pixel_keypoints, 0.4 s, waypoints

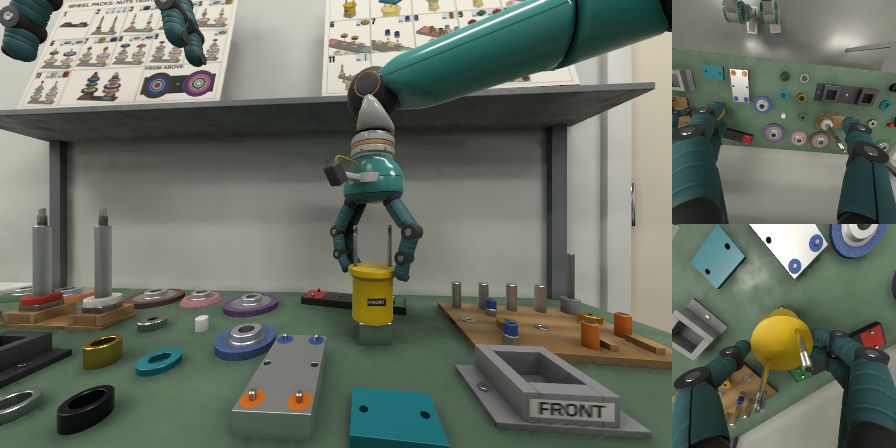R 50 56 316, -1 100 0, -72 -1 70, 65, tips 0 -46 146, 12 37 146, -12 36 147. L -203 -160 195, 0 100 1, -100 0 3, 126, tips 0 75 145, 12 -74 147, -12 -74 147. Base. Head 2 0. Camera 160, 0 -100 0

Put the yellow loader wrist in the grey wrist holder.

R535426497555558522518549475t500527496i500478496m500479496 L266088501 B500500500
